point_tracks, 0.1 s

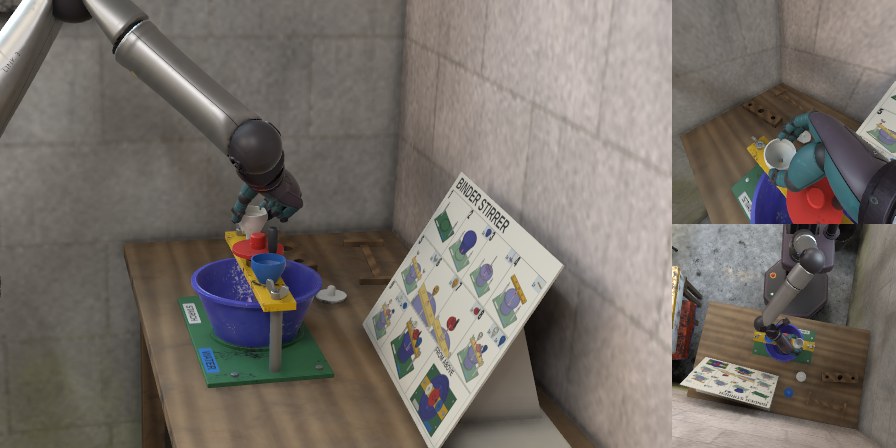R -133 -18 1783, -45 60 66, 73 -19 66, 45, tips 15 16 124, 24 76 125, 6 76 125, -10 43 56, -22 42 51. Base. Camera 746, 4 -95 -32
0: (283.9, 164.6, 1.704)
1: (236.7, 215.4, 1.762)
2: (268.0, 208.1, 1.805)
3: (0.015, 0.016, 0.124)
4: (0.024, 0.076, 0.125)
5: (0.006, 0.076, 0.125)
6: (-0.010, 0.043, 0.056)
7: (-0.022, 0.042, 0.051)
base: (0.000, 0.000, 0.000)

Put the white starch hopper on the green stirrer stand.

0: (282.3, 167.8, 1.706)
1: (238.6, 217.5, 1.768)
2: (262.6, 211.9, 1.801)
3: (0.016, 0.030, 0.122)
4: (0.023, 0.068, 0.124)
5: (0.006, 0.069, 0.123)
